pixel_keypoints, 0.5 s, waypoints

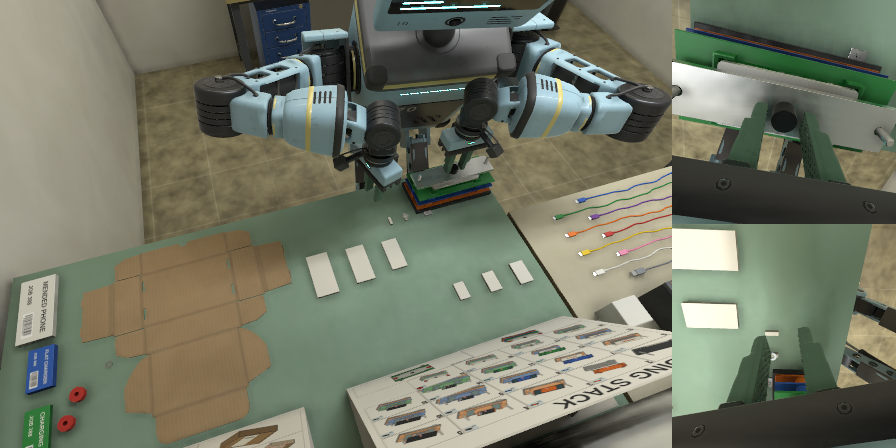R 88 -77 906, 0 52 85, -53 -72 44, 26. L 305 -149 990, 0 53 85, -96 25 -15, 30. Base. Camera 867, 0 -52 -85

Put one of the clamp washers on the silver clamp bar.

R541398500 L636339456612397461631391461 B500500500
